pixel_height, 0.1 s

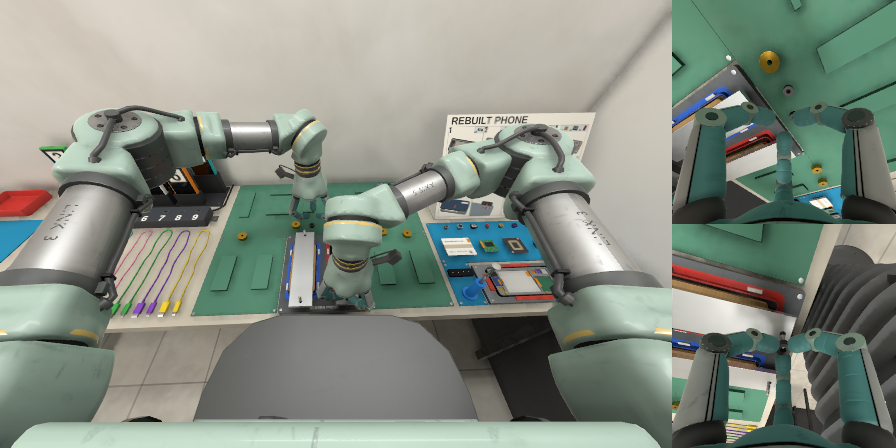R 24 469 208, 0 100 0, -24 0 -97, 12, tips 0 -14 132, 12 7 132, -12 6 132. L -65 458 444, 0 100 0, -3 0 100, 23, tips 0 19 132, 17 -9 133, -17 -10 132. Base. Head 0 48. Camera 521, 0 75 67, 100 0 0

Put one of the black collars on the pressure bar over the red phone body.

R346297041500500500488t500503498i497498498m502498498 L325218046500499500501t500500500i500500500m500500500 B500500500
